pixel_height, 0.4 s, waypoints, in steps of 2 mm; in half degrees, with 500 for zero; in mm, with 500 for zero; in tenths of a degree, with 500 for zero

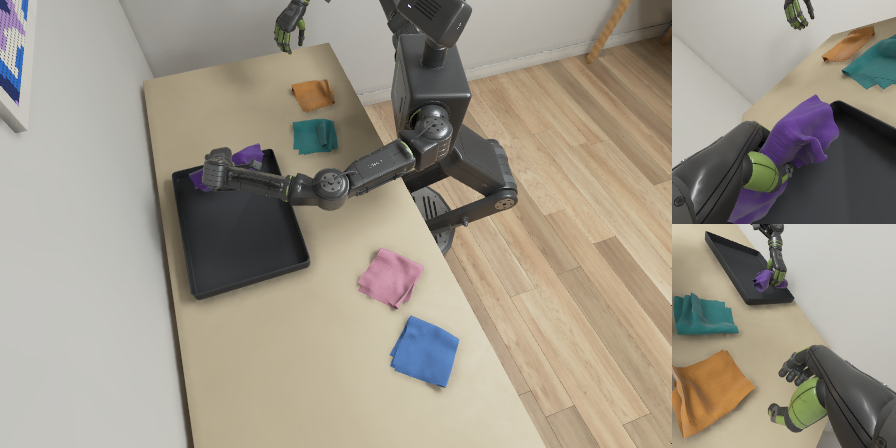R -141 886 1270, 1 100 -1, -68 0 -73, 41, tips 15 19 124, 21 75 125, 4 75 125, -12 76 122, -28 78 109. L -321 988 795, -5 98 20, 24 21 -95, 0, tips 17 -44 122, 21 -59 125, 4 -57 124, -13 -55 122, -28 -58 109. Base. Camera 1835, 0 85 52, 100 0 0

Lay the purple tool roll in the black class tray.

R293045474500500500501t500500500i500500500m500500500r500500500l500500500 L230173421505501501501t500491497i500508498m500501499r500501500l500501500
